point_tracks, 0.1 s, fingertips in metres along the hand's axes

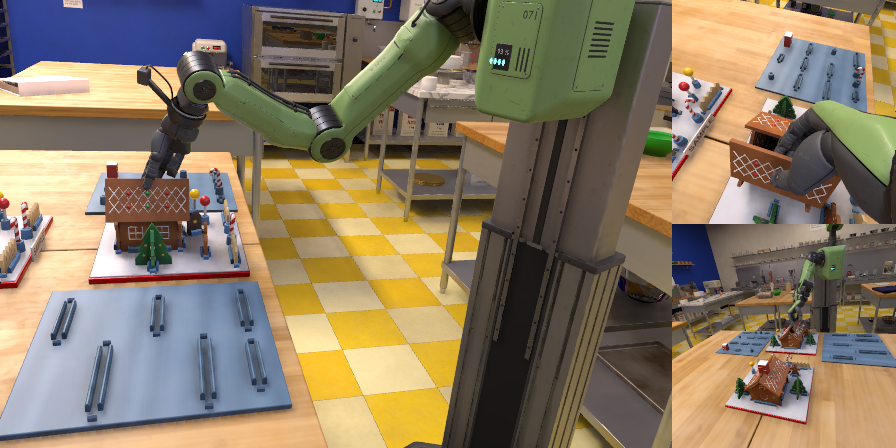R -339 -75 1019, -39 92 -3, -24 -7 97, 15, tips 15 32 125, 24 62 126, 6 62 125, -10 40 63. Base. Camera 471, 8 -93 -36
0: (174.3, 120.8, 1.023)
1: (147.1, 181.3, 1.002)
2: (148.6, 181.4, 1.036)
3 thumb: (0.015, 0.032, 0.125)
4 index: (0.024, 0.062, 0.126)
5 middle: (0.006, 0.062, 0.125)
6 ring: (-0.010, 0.040, 0.063)
base: (0.000, 0.000, 0.000)

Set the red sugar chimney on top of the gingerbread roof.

0: (174.3, 119.7, 1.025)
1: (147.1, 180.2, 1.004)
2: (148.6, 180.2, 1.039)
3 thumb: (0.015, 0.031, 0.125)
4 index: (0.023, 0.062, 0.126)
5 middle: (0.006, 0.062, 0.126)
6 ring: (-0.010, 0.040, 0.066)
